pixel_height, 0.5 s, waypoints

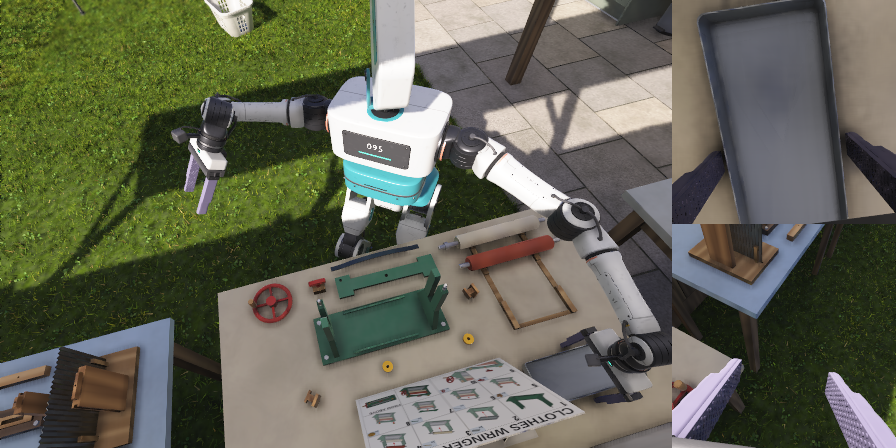R -456 683 552, -50 79 -35, -57 0 82, 89. L 568 995 142, 0 100 0, -24 0 97, 128. Base. Camera 1017, -8 84 54, 100 9 0

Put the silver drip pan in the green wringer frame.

R195197333 L582370022500500500471 B501500500
